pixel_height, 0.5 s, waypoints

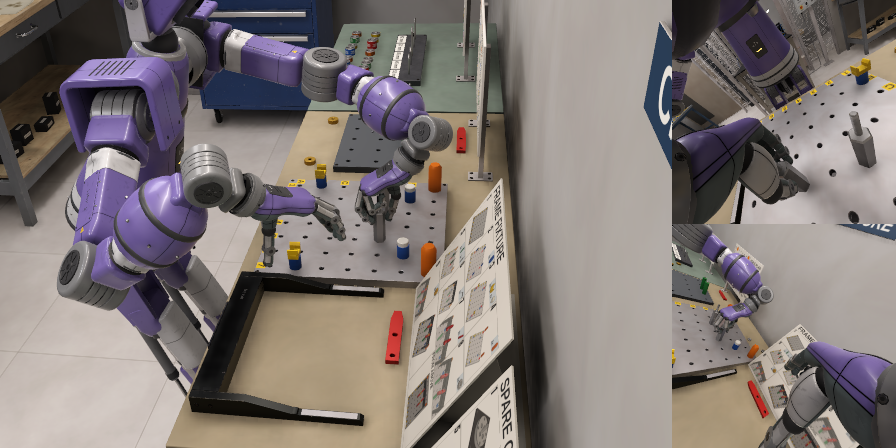R -94 680 977, 16 98 8, 88 -17 44, 96, tips 15 -12 123, 21 106 124, 4 106 125, -13 107 122. L 45 861 1325, 0 100 0, 100 0 2, 20, tips 16 -28 125, 24 -63 125, 6 -63 125, -10 -43 56. Base. Camera 924, -3 55 83, 100 6 0

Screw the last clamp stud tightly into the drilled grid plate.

R300243243500501500500t500500500i500500500m500500500r500500500 L378215063500430500511t499504500i500494500m500494500r500502507 B500501500
